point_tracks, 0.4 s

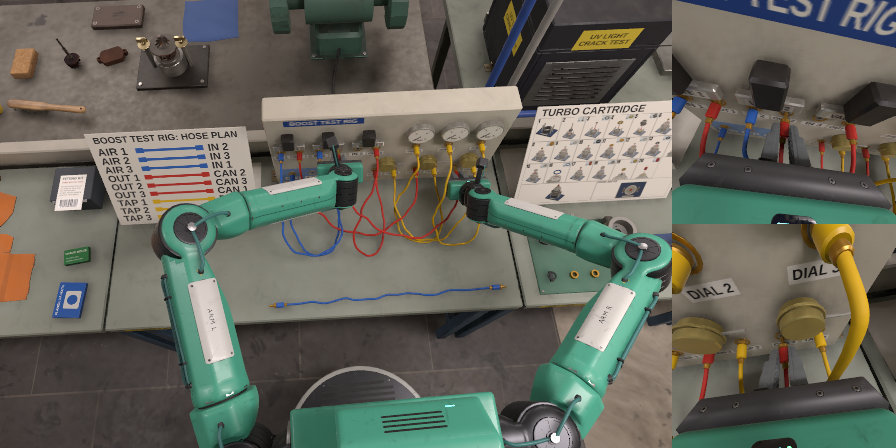R 359 -142 1336, -5 -45 89, 100 -7 3, 14. L 6 -171 1213, -4 -44 90, 100 -5 2, 13. Base. Camera 1270, 0 -37 -93
0: (469.2, 190.7, 1.229)
1: (450.7, 175.2, 1.335)
2: (461.9, 174.5, 1.336)
10: (339.3, 174.6, 1.105)
11: (343.6, 158.9, 1.213)
12: (331.1, 159.5, 1.213)
base: (0.000, 0.000, 0.000)

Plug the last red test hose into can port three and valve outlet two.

0: (468.5, 186.2, 1.233)
1: (452.2, 171.0, 1.340)
2: (459.0, 170.6, 1.340)
10: (338.9, 170.1, 1.109)
11: (340.8, 155.0, 1.217)
12: (333.3, 155.3, 1.217)
